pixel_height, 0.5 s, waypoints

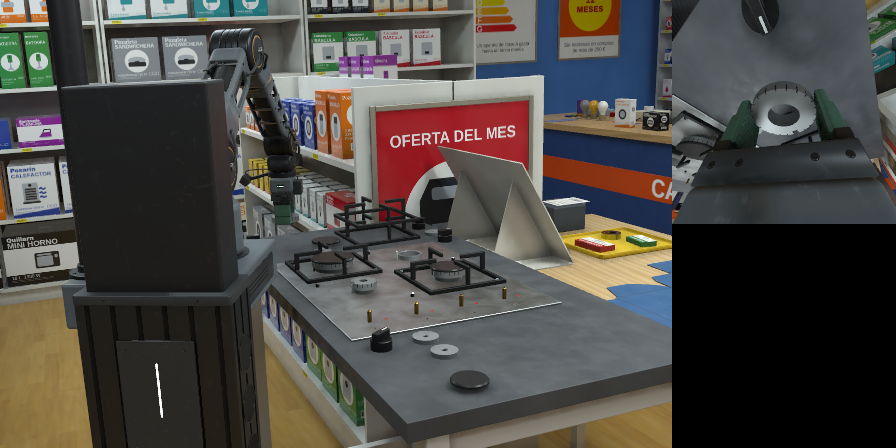R -147 393 1845, 0 100 1, 7 -1 100, 68. Base. Camera 470, -1 22 98, 100 5 0

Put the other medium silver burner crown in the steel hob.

R311202117499565501489 B500500500
